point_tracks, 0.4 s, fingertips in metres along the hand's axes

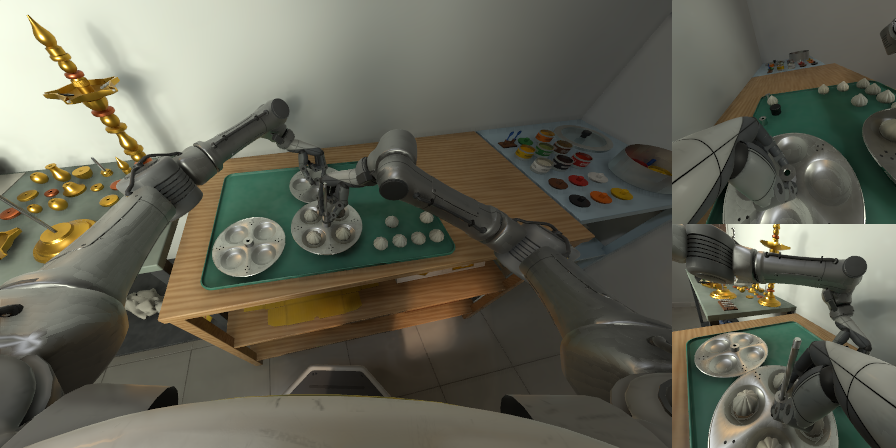R -25 -27 589, -28 81 52, -73 -53 43, 6, tips 16 34 134, 17 66 136, 7 47 72, -11 45 64. L -65 -154 769, 18 86 48, -89 35 -29, 10, tips 15 -32 134, 17 -69 135, 7 -47 79, -11 -43 70. Camera 535, 0 -63 -78
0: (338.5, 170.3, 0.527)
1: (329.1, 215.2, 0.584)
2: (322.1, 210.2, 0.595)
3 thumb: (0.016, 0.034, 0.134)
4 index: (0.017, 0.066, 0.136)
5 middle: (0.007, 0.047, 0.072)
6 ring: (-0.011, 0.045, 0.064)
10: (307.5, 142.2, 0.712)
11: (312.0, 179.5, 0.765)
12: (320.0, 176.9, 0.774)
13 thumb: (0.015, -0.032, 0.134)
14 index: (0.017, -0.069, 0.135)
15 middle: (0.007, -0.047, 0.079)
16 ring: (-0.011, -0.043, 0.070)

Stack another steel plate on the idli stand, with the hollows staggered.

0: (338.5, 172.9, 0.532)
1: (329.3, 217.3, 0.589)
2: (322.0, 212.1, 0.601)
3 thumb: (0.016, 0.033, 0.134)
4 index: (0.017, 0.067, 0.136)
6 ring: (-0.011, 0.046, 0.064)
10: (307.6, 142.7, 0.712)
11: (313.5, 179.5, 0.767)
12: (318.8, 177.8, 0.773)
13 thumb: (0.017, -0.046, 0.131)
14 index: (0.019, -0.055, 0.132)
15 middle: (0.007, -0.047, 0.074)
16 ring: (-0.011, -0.043, 0.066)
